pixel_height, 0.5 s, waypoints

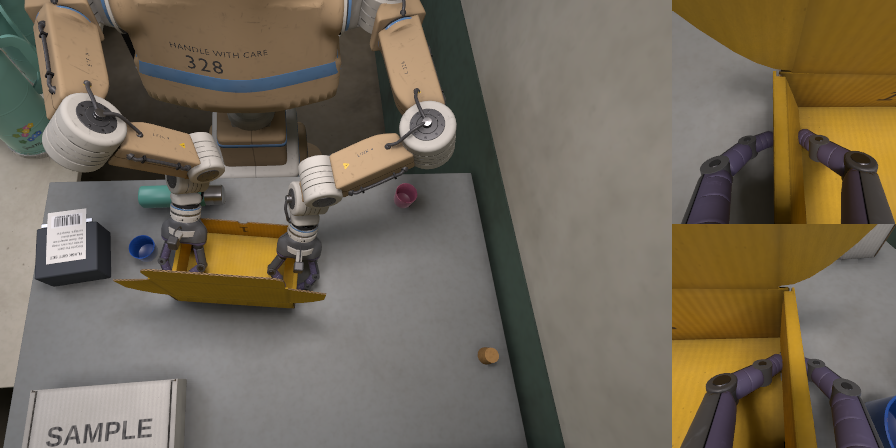R -246 935 210, -12 68 -72, -99 -3 14, 2, tips 0 -7 144, 0 12 145. L -4 928 198, -11 83 -54, -99 -10 5, 20, tips 0 21 145, 0 -16 144. Base. Camera 960, 9 93 35, 99 -10 0

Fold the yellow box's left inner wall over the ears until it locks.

R182278024500500499498t500524485i500457467 L294285033501500517483t500481492i500522491 B500500500
